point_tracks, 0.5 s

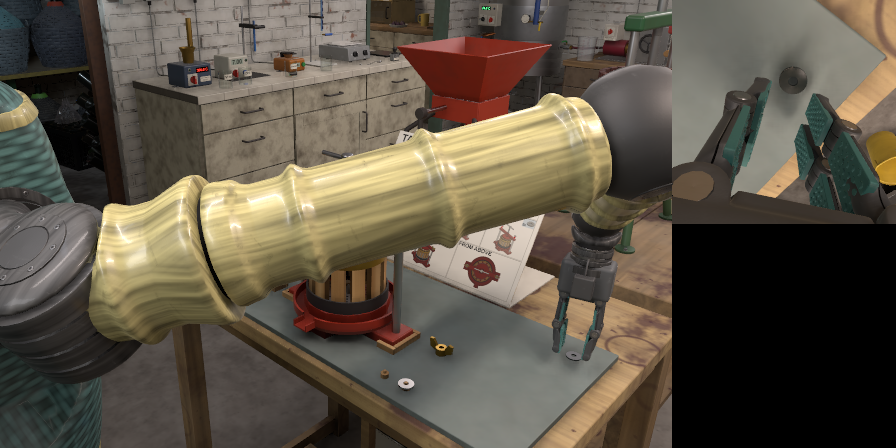R 404 199 1061, -7 96 28, 87 20 -46, 34. Base. Camera 652, 0 -92 -39
0: (586.6, 274.2, 1.027)
1: (557.0, 335.9, 1.073)
2: (590.3, 345.0, 1.049)
base: (0.000, 0.000, 0.000)

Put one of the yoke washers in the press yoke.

0: (584.2, 287.5, 1.036)
1: (558.5, 349.1, 1.080)
2: (584.3, 356.3, 1.060)
